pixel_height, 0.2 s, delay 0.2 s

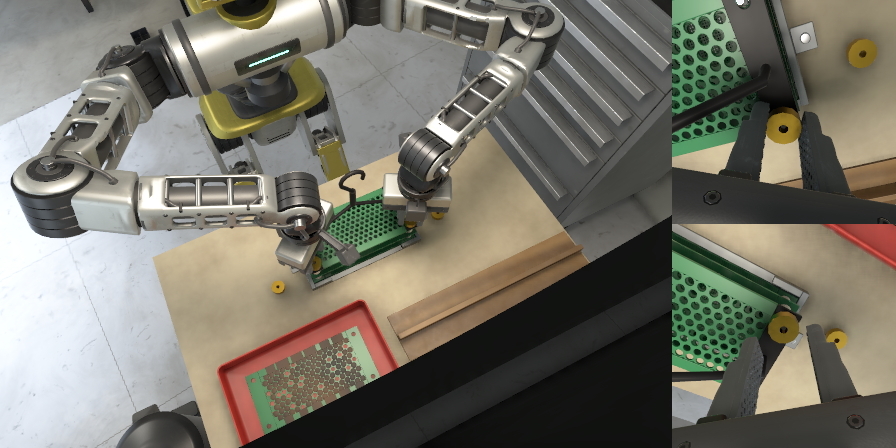R -80 740 290, 0 100 0, -41 0 -91, 35. L 101 771 374, 0 100 0, 100 0 -8, 24. Base. Camera 850, -5 90 43, 100 5 0

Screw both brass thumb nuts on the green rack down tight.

R286266095500431501500 L410217078500504500476 B500500500
